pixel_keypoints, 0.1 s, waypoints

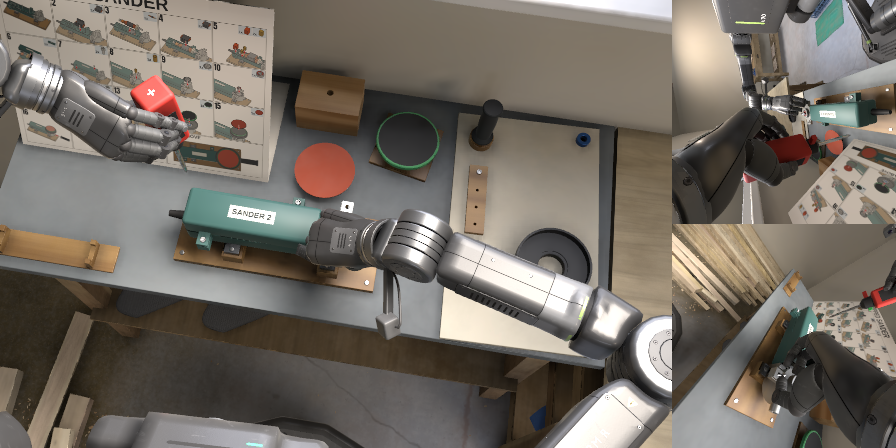R 0 46 1105, 4 11 99, -99 -16 5, 8, tips 18 30 106, 18 63 108, 6 43 74, -10 40 66, -22 39 59. L -232 -126 970, 57 -17 80, -60 -75 27, 35, tips 16 -22 124, 21 -72 125, 3 -72 125, -12 -71 121, -27 -88 110. Base. Camera 1143, 0 -36 -93

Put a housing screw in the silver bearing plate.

R495529481510542483488536483t500500500i500500500m500500500r500500500l500500499 L242363500312336498329371502t501458483i500524492m500512496r501506498l500500500 B500500500
